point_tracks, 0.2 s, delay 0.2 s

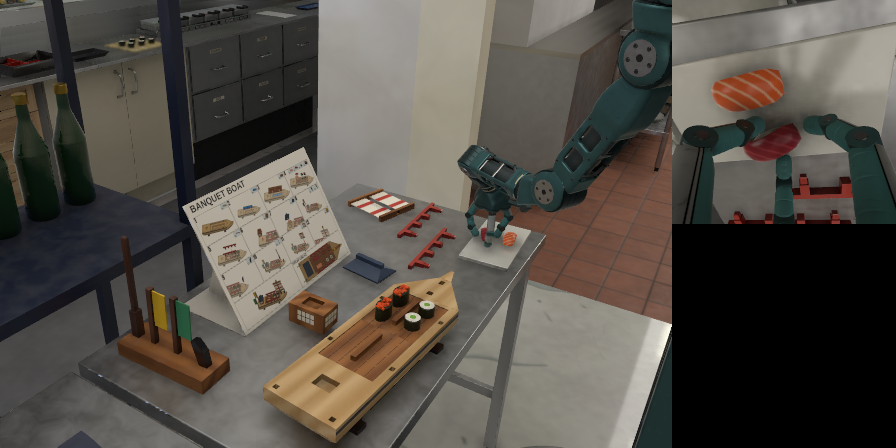R 405 30 1692, 0 85 52, -93 18 -31, 47, tips 0 -32 152, 28 16 153, -27 16 153. Base. Camera 831, 2 -89 -46
0: (492.0, 195.2, 1.629)
1: (496.6, 232.0, 1.702)
2: (475.2, 236.7, 1.682)
3: (0.000, -0.032, 0.152)
4: (0.028, 0.016, 0.153)
5: (-0.027, 0.016, 0.153)
base: (0.000, 0.000, 0.000)

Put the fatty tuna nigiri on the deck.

0: (492.0, 195.6, 1.630)
1: (494.9, 232.7, 1.701)
2: (476.9, 236.7, 1.684)
3: (0.000, -0.027, 0.152)
4: (0.023, 0.013, 0.153)
5: (-0.022, 0.013, 0.153)
